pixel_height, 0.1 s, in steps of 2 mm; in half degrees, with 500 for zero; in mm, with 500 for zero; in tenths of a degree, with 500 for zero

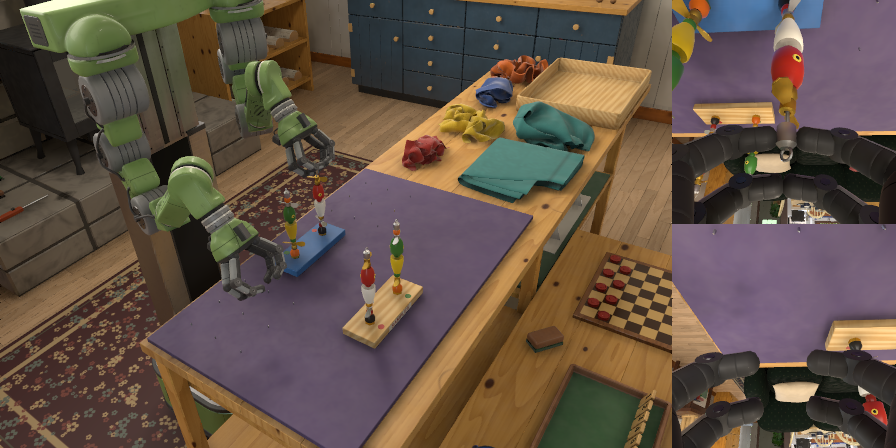R -186 724 847, 51 78 -37, 59 0 81, 30, tips 18 -23 131, 18 23 131, -18 23 131, -18 -23 131. L -79 655 1177, 48 78 -41, 65 0 76, 10, tips 19 14 130, 18 -12 131, -18 -7 130, -18 7 130. Base. Camera 1679, -4 57 82, 100 7 0

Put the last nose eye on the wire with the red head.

R266287477500500500501t500500500i500500500m500500500r500500500 L322173508500500500496t500498499i500502499m500501499r500498499 B500500500
